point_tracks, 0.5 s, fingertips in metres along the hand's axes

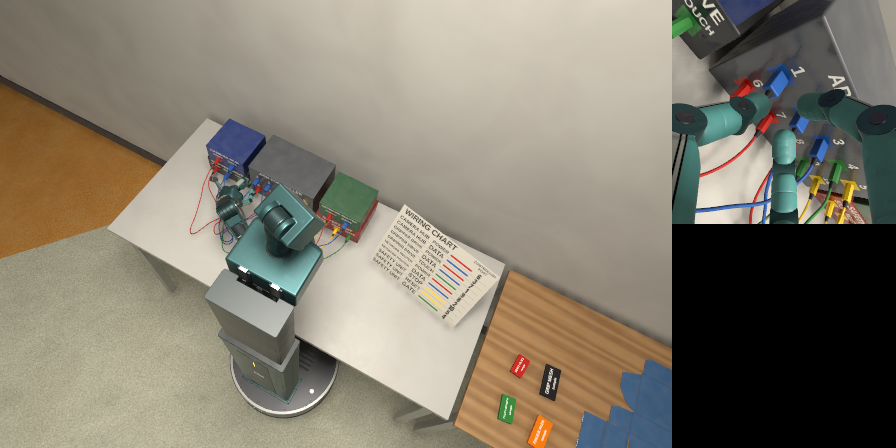R -353 -146 1739, 37 -43 82, 91 0 -41, 23, tips 0 -20 153, 17 10 152, -17 10 152. Base. Camera 2449, 8 -46 -88
0: (228.5, 197.7, 1.640)
1: (241.3, 186.3, 1.748)
2: (250.4, 186.0, 1.730)
3 thumb: (0.000, -0.020, 0.153)
4 index: (0.017, 0.010, 0.152)
5 middle: (-0.017, 0.010, 0.152)
base: (0.000, 0.000, 0.000)

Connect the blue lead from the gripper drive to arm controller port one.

0: (226.0, 194.1, 1.604)
1: (235.4, 182.8, 1.720)
2: (252.4, 182.1, 1.687)
3 thumb: (0.000, -0.038, 0.153)
4 index: (0.033, 0.019, 0.152)
5 middle: (-0.033, 0.019, 0.152)
base: (0.000, 0.000, -0.001)
